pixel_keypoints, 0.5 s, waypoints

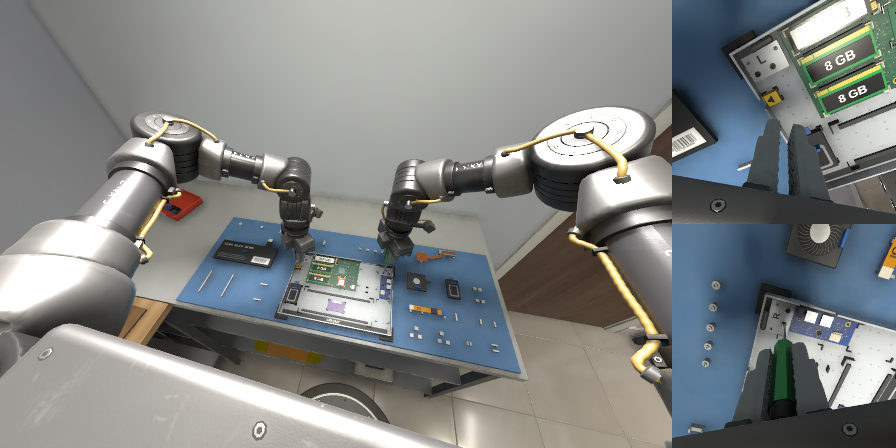R 160 100 678, 0 67 74, 30 71 -64, 16. L -117 104 704, -8 71 70, 61 59 -53, 9. Base. Head 14 48. Camera 691, 0 -67 -74

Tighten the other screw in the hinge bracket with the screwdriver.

R559510500548548485555549516 L461508500465554497459542504 B500500500 E499500
